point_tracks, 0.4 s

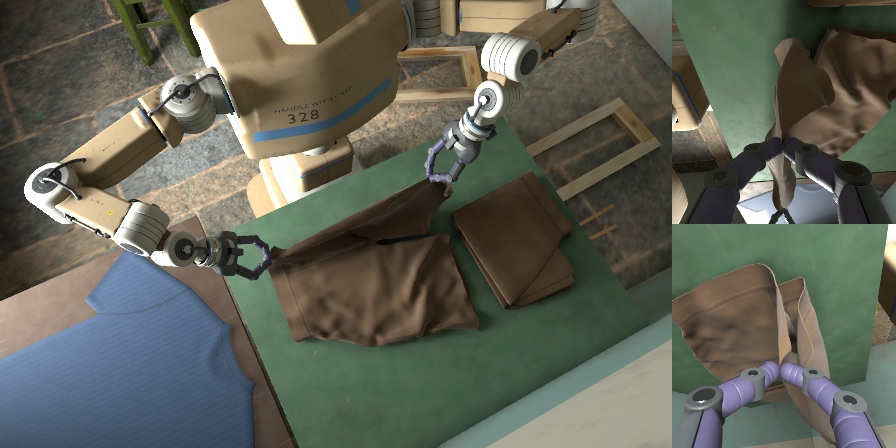R -157 74 1026, 61 12 78, -3 -98 18, 0, tips 0 -12 145, 0 4 146. L 215 -110 1007, -34 50 80, 45 83 -33, 0, tips 0 6 146, 0 -7 149. Base. Camera 1159, 1 -33 -94
0: (222.8, 252.3, 0.932)
1: (265.5, 260.5, 1.024)
2: (265.4, 251.6, 1.027)
3: (0.000, -0.012, 0.145)
4: (0.000, 0.004, 0.146)
10: (462.6, 138.2, 0.911)
11: (434.6, 177.0, 1.003)
12: (429.9, 169.8, 1.010)
13: (0.000, 0.006, 0.146)
14: (0.000, -0.007, 0.149)
base: (0.000, 0.000, 0.000)

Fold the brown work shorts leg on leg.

0: (222.9, 255.5, 0.927)
1: (265.7, 264.6, 1.018)
2: (266.1, 255.7, 1.022)
3: (0.000, 0.012, 0.132)
4: (0.000, -0.029, 0.122)
10: (467.5, 139.7, 0.892)
11: (439.8, 180.4, 0.984)
12: (434.9, 173.2, 0.991)
13: (0.000, -0.021, 0.130)
14: (0.000, 0.034, 0.120)
base: (0.000, 0.000, 0.001)
